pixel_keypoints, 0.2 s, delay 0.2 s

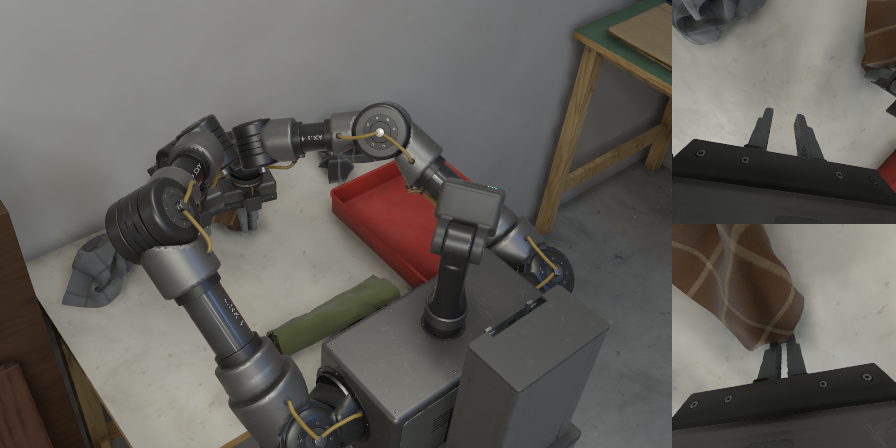R -182 1 1725, -4 72 69, 92 -24 30, 9. L -262 39 1541, -3 72 69, 80 -40 45, 30. Base. Camera 1212, 3 -72 -69

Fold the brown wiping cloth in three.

R411436502408503502419499501 L354458500 B500500500
